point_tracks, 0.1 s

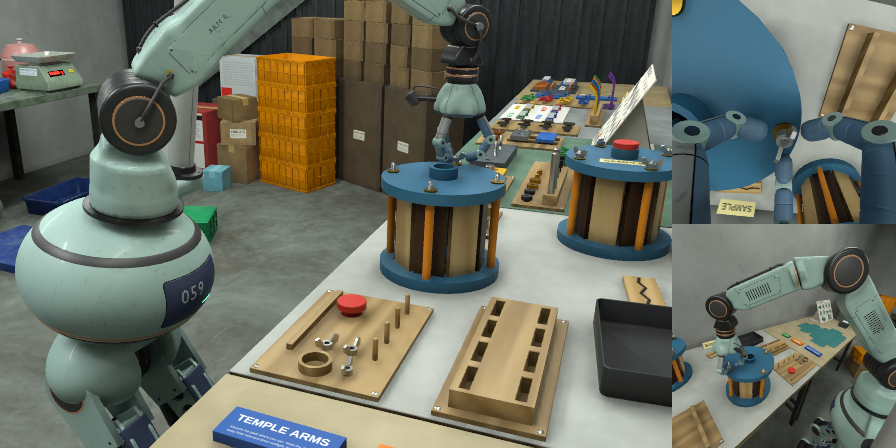R 231 -124 1326, -1 94 33, 68 -24 70, 35, tips 0 -26 133, 22 13 132, -22 12 133. Base. Camera 516, 0 -94 -33
0: (459.3, 96.8, 1.285)
1: (446.5, 161.6, 1.306)
2: (462.5, 156.6, 1.345)
3: (0.000, -0.026, 0.133)
4: (0.022, 0.013, 0.132)
5: (-0.022, 0.012, 0.133)
base: (0.000, 0.000, 0.000)

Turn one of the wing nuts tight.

0: (459.0, 96.8, 1.286)
1: (453.4, 162.5, 1.300)
2: (455.8, 155.8, 1.351)
5: (-0.022, 0.013, 0.132)
